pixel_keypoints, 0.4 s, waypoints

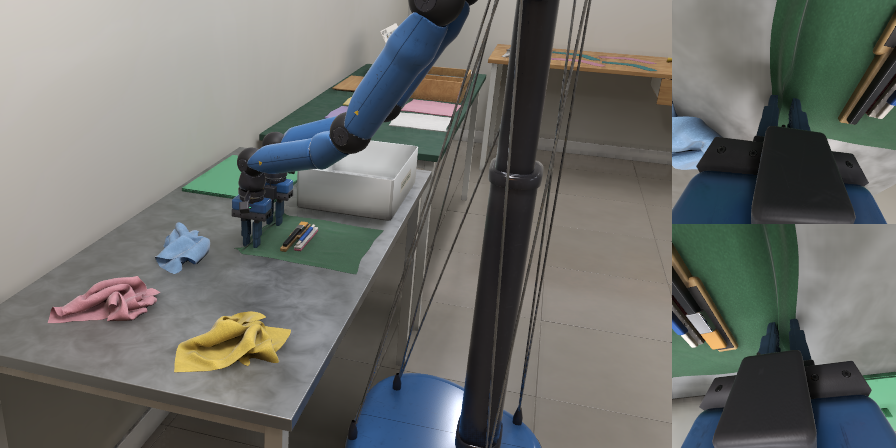R -178 -12 2095, -4 92 38, -96 -15 25, 18. L -226 46 1949, -4 92 39, 96 15 -25, 18. Base. Camera 1612, 4 -92 -38

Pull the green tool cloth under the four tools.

R439436500444496501435493500 L417464500422528500412526499 B500500500
